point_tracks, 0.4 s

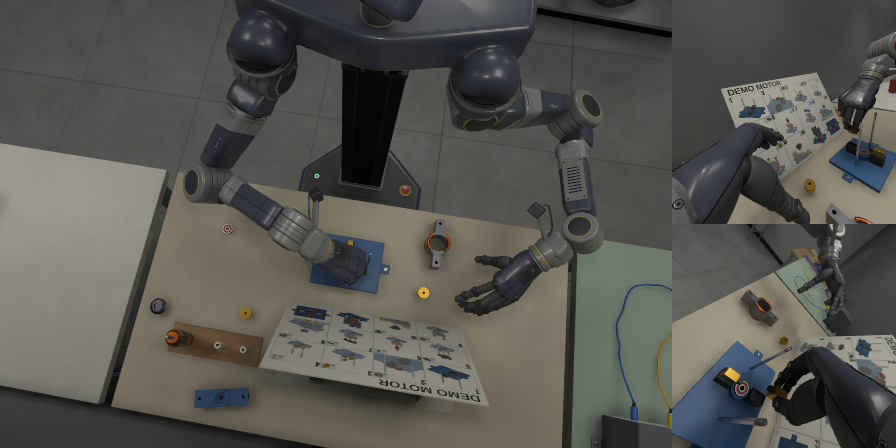R 24 102 1054, -3 41 91, 98 17 -5, 8, tips 15 33 124, 23 56 126, 6 57 126, -10 43 56, -22 42 51. L 293 120 1000, -62 16 77, 49 -69 54, 96, tips 15 12 123, 21 -106 124, 4 -106 125, -13 -107 122, -28 -104 102. Base. Camera 2010, -1 -27 -96
0: (348.4, 248.7, 0.945)
1: (339.5, 266.6, 1.055)
2: (351.8, 268.9, 1.054)
3: (0.015, 0.033, 0.124)
4: (0.023, 0.056, 0.126)
5: (0.006, 0.057, 0.126)
6: (-0.010, 0.043, 0.056)
7: (-0.022, 0.042, 0.051)
10: (521.4, 274.1, 0.908)
11: (478.5, 258.7, 1.031)
12: (460.9, 299.2, 0.969)
13: (0.015, 0.012, 0.123)
14: (0.021, -0.106, 0.124)
15: (0.004, -0.106, 0.125)
16: (-0.013, -0.107, 0.122)
17: (-0.028, -0.104, 0.102)
base: (0.000, 0.000, 0.000)

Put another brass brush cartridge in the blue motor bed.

0: (347.9, 252.1, 0.978)
1: (341.2, 269.6, 1.088)
2: (349.5, 271.1, 1.087)
3: (0.016, 0.055, 0.116)
4: (0.021, 0.044, 0.121)
5: (0.005, 0.045, 0.120)
7: (-0.021, 0.042, 0.051)
10: (521.2, 273.9, 0.908)
11: (478.4, 258.6, 1.031)
12: (460.7, 299.0, 0.969)
